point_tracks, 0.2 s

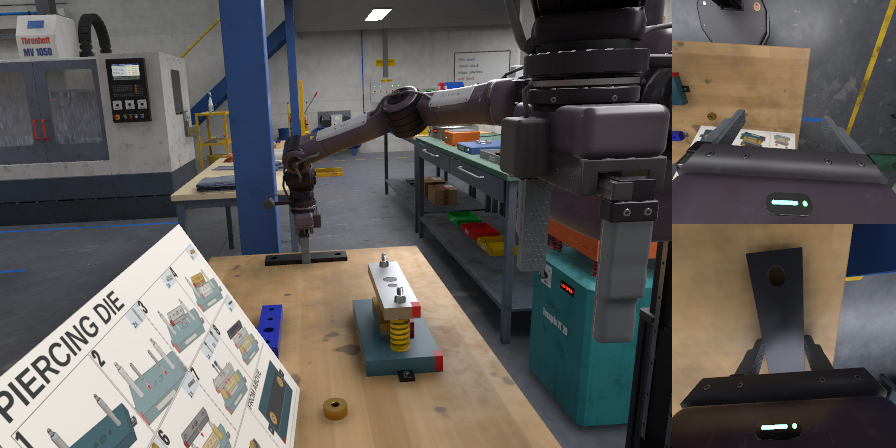R -80 83 1363, 5 97 25, -7 -24 97, 56. L 159 41 354, 4 97 25, 2 25 -97, 110. Base. Camera 431, -4 -97 -25
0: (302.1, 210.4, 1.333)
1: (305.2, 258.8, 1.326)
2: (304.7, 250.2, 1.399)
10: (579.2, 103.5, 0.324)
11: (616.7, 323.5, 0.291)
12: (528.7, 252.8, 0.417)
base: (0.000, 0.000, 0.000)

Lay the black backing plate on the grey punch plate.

0: (302.0, 210.1, 1.332)
1: (305.0, 258.0, 1.331)
2: (304.5, 250.3, 1.394)
10: (579.8, 103.5, 0.323)
11: (617.0, 323.8, 0.291)
12: (528.8, 252.7, 0.417)
